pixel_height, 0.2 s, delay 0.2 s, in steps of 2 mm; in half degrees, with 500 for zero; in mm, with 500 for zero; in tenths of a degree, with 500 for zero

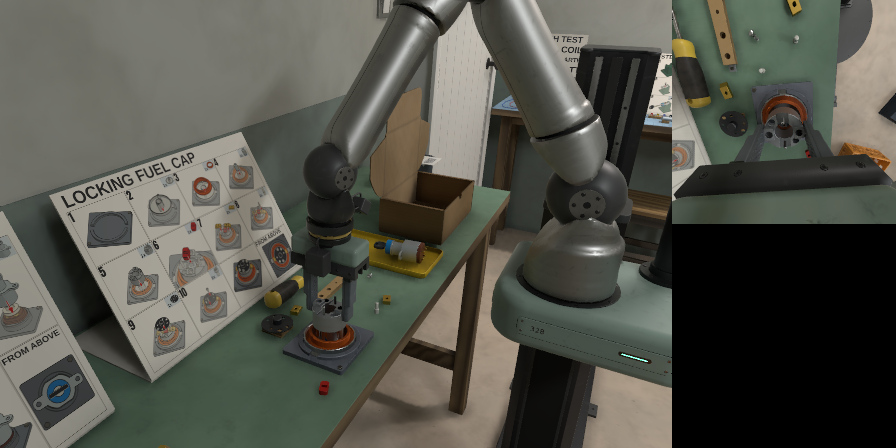R -7 455 707, 0 100 0, 87 0 -49, 53. Base. Camera 1327, 0 40 91, 100 -1 0

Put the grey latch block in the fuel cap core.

R329308433500500500489 B500500500
